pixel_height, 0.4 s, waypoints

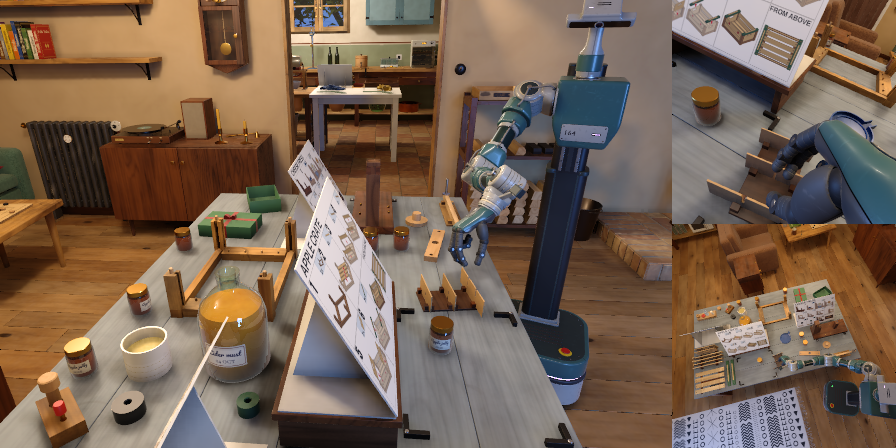R 333 542 1002, 2 93 -37, -100 -1 -6, 20, tips 15 30 124, 24 64 125, 6 64 125, -10 40 66, -22 39 60. Base. Camera 656, -1 40 92, 100 1 0

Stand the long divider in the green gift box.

R471283048500501500500t500501500i500499500m500499500r500500500l501500500
